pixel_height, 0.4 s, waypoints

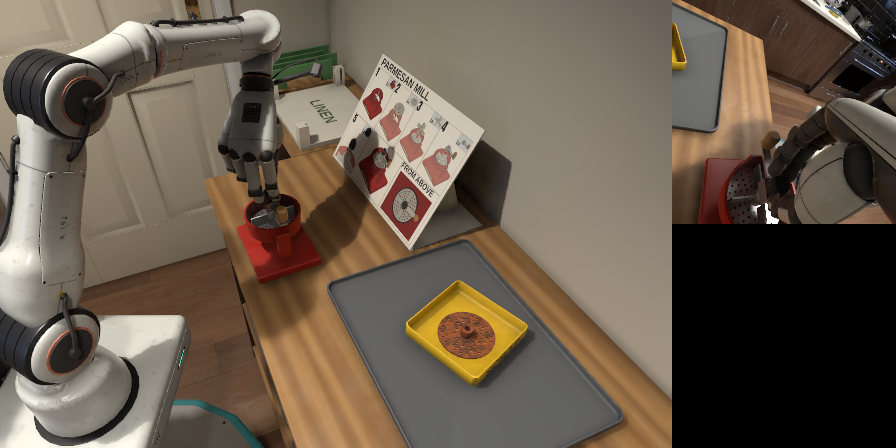R -156 618 818, 0 100 -1, -12 -1 -99, 18, tips 17 45 176, 34 82 177, 10 88 178, -14 61 80, -31 60 73. Camera 786, -3 66 75, 100 4 0

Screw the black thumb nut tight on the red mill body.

R268189167500511501485t511529490i497488496m498485493r500500499l501500500
